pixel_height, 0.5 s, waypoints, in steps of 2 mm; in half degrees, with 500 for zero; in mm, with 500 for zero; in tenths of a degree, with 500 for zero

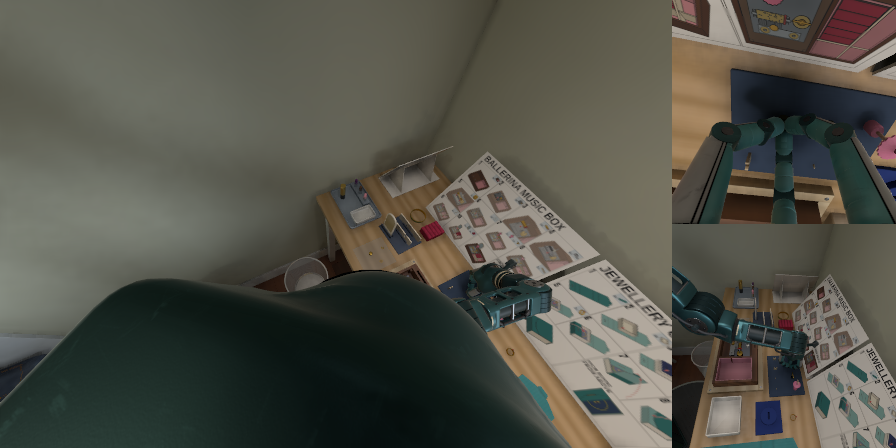R 481 801 179, 0 100 -1, 9 -1 -100, 2, tips 0 -9 150, 9 5 151, -8 4 150. Base. Camera 1607, 0 88 48, 100 0 0

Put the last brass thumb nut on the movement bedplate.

R474286419508499482498t500509495i485491490m514492490 B500500500
